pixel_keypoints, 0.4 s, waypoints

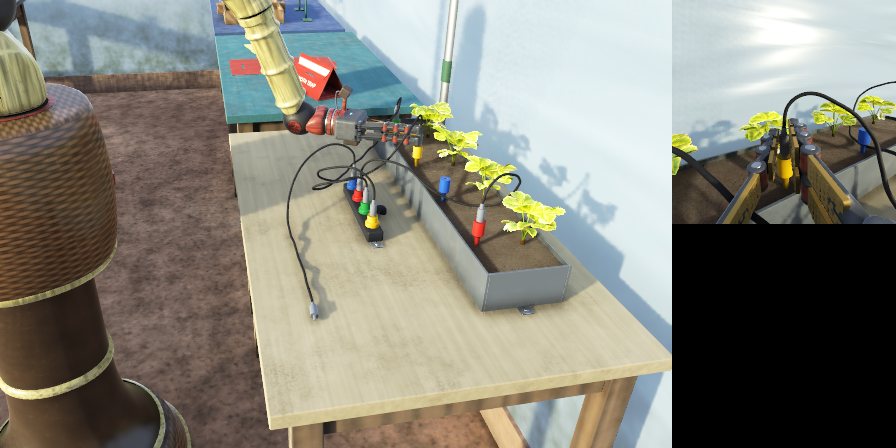R 179 -212 1408, 96 16 -22, -28 47 -84, 13. Base. Camera 670, 2 -87 -50

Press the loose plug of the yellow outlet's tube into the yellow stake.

R524365504573377504571381511 B500500500
